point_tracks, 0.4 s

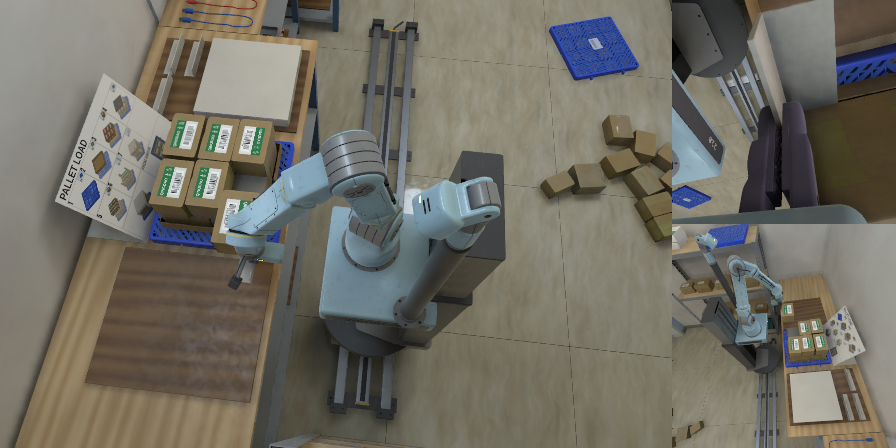R -208 88 1207, -9 39 92, -99 -14 -4, 2. Base. Camera 1391, 0 -39 -92
0: (248.7, 241.3, 1.097)
1: (256.7, 258.6, 1.208)
2: (248.0, 257.4, 1.207)
base: (0.000, 0.000, 0.000)

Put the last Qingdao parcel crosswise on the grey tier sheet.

0: (248.7, 241.3, 1.097)
1: (256.2, 258.4, 1.208)
2: (248.3, 257.3, 1.207)
base: (0.000, -0.010, 0.000)
